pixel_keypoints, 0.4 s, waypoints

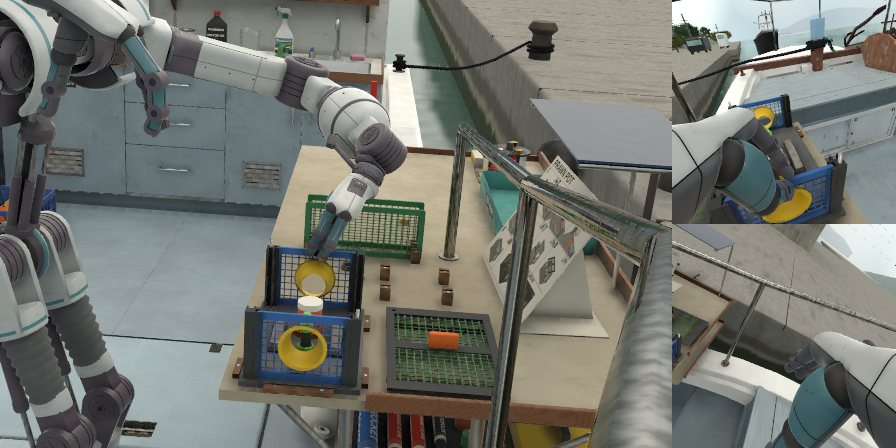R -279 -135 1058, -6 94 33, 97 14 -22, 119, tips 21 -14 152, 30 130 154, 6 130 155. L -38 48 1770, -48 85 23, 6 -23 97, 0, tips 21 -48 152, 29 -69 154, 6 -68 154. Base. Camera 1659, 6 -94 -33

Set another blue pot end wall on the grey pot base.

R264176500 L509460501480535499480538502t500483493i500510496m501506497 B500500500
